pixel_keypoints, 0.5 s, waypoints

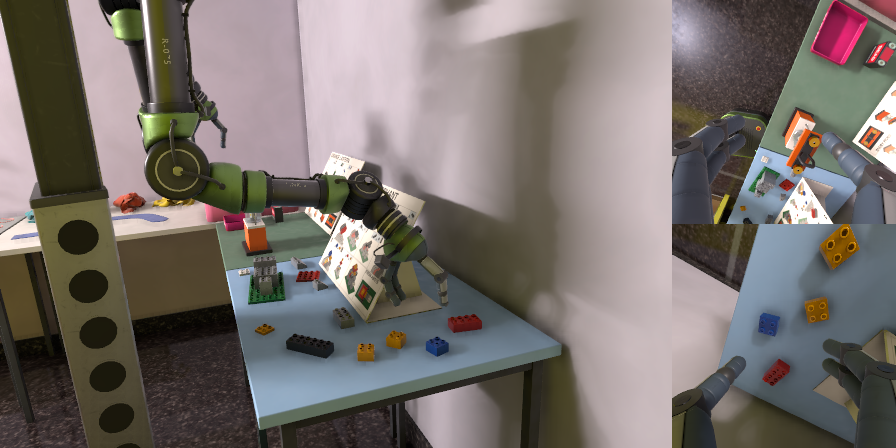R 166 146 924, 30 92 25, -74 6 67, 84, tips 0 -51 145, 12 50 147, -12 50 146. L -444 -274 1624, 6 96 26, 82 -20 54, 84, tips 0 51 146, 12 -50 147, -12 -50 147. Base. Camera 492, -6 -96 -26

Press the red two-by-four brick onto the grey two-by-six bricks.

R618531563645611587599619512t500500500i500499500m500500500 L368329500388379502357384498t500500500i500500500m500500500 B500500500
